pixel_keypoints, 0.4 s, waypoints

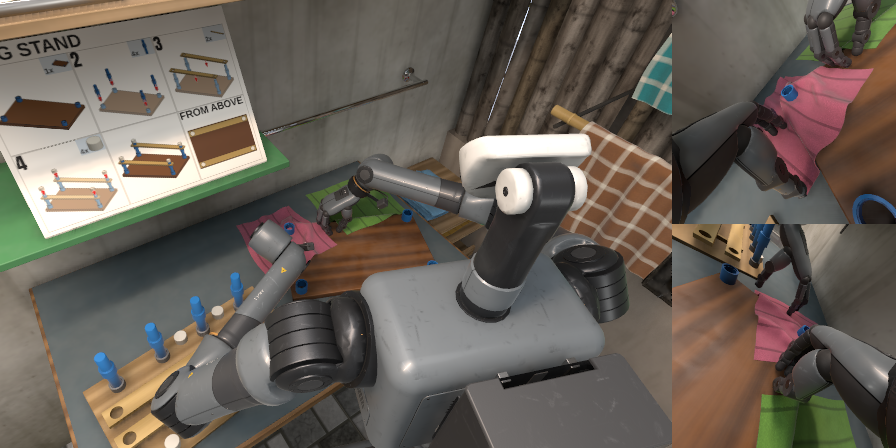R -4 14 1245, -6 70 72, -98 9 -17, 10, tips 17 34 123, 25 60 124, 6 60 125, -14 60 121. L -162 94 1156, -7 70 71, 22 71 -67, 85, tips 16 4 123, 28 -97 125, 6 -98 125, -17 -98 121. Base. Camera 1730, 7 -70 -71

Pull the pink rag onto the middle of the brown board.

R500460501505505502491507501t500498501i500502501m500500500r500500500 L434506513438574516434532510t500500500i500500500m500500500r500500500 B500500500
